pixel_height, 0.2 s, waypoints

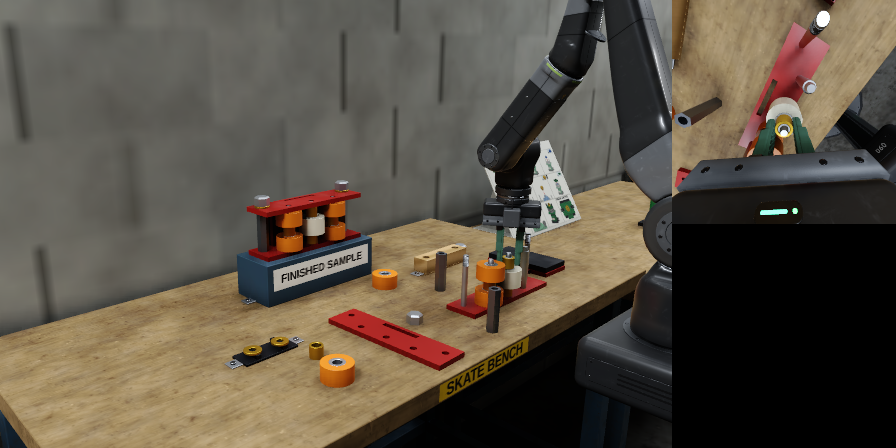R 353 413 1228, 0 100 0, 97 0 -26, 24. Base. Camera 504, 0 26 96, 100 1 0

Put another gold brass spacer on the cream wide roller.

R508258090500500500513 B500500500
